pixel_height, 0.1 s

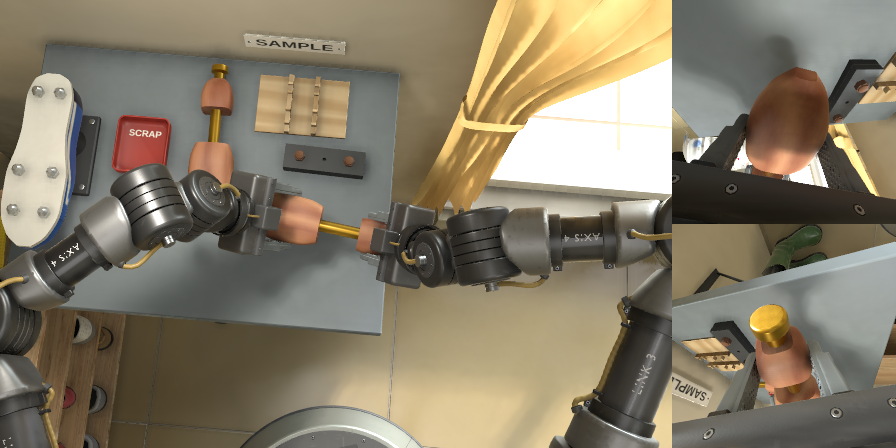R 69 1189 259, -41 86 30, -20 24 -95, 49. L -59 1194 289, 54 83 13, 19 -27 94, 70. Base. Camera 1286, 1 97 23, 100 -1 0

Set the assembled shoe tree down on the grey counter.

R358256072484501506490 L273236069483500506490 B500500500
